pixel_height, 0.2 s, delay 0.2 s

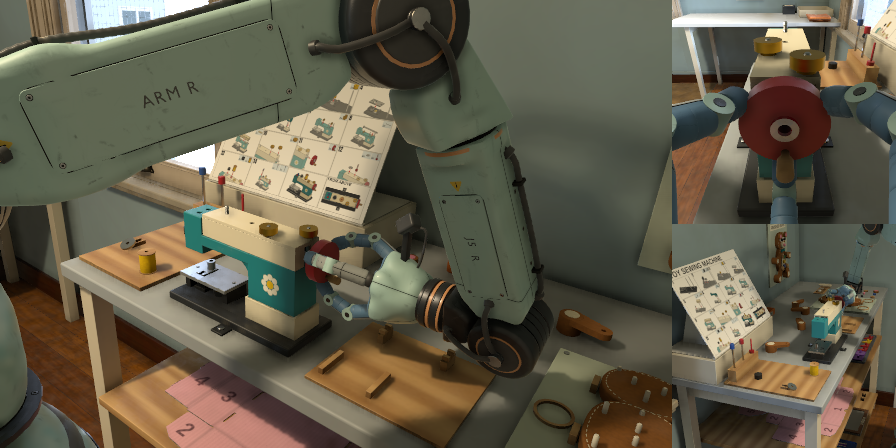R 2 307 629, -81 -1 59, 51 50 70, 50, tips 0 -32 146, 29 16 146, -29 17 146. Base. Camera 435, 2 37 93, 100 -5 0

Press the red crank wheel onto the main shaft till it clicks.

R326263126500500500485t500511497i486491495m513492496 B500500500
